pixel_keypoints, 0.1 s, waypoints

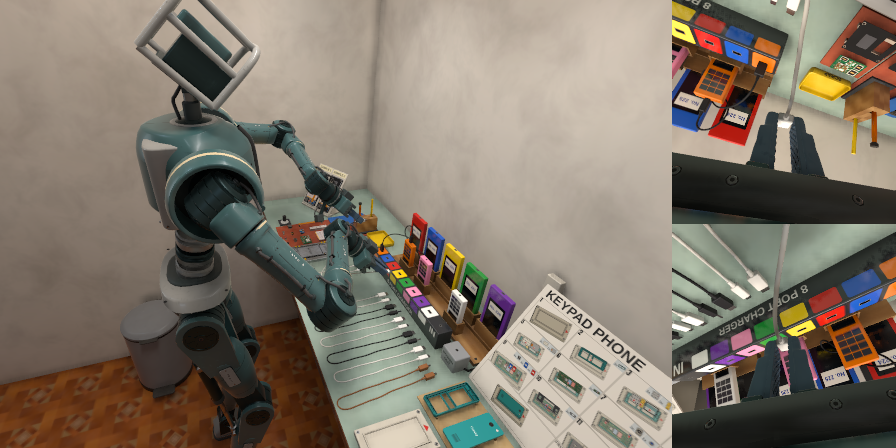R 143 138 1118, 67 56 49, -8 -60 79, 11. L 76 -19 1237, 65 51 56, -41 -39 83, 15. Base. Camera 1584, 3 -86 -51

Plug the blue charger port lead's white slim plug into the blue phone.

R527510443552548456554539441 L509444478530475473534474485 B500500500
